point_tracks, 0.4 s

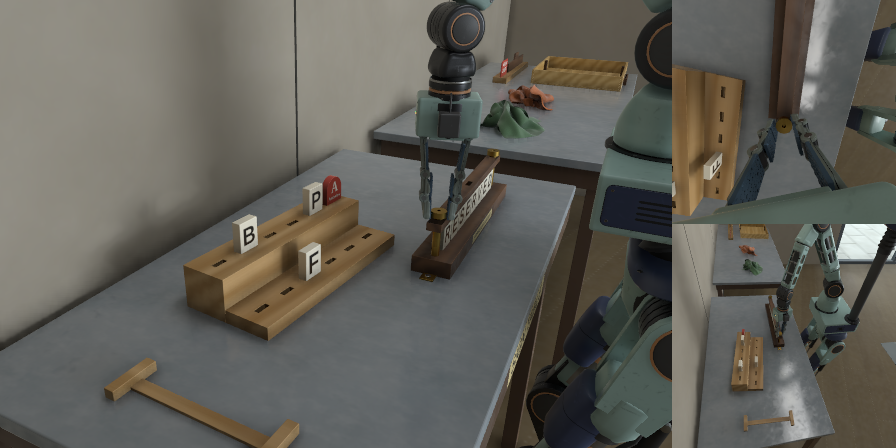R 170 -31 972, -1 91 41, 99 5 -9, 26. Base. Camera 1292, 1 -91 -41
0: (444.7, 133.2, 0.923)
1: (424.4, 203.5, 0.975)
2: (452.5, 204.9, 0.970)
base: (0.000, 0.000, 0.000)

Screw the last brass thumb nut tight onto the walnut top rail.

0: (445.1, 132.6, 0.922)
1: (434.5, 201.7, 0.980)
2: (442.7, 205.7, 0.964)
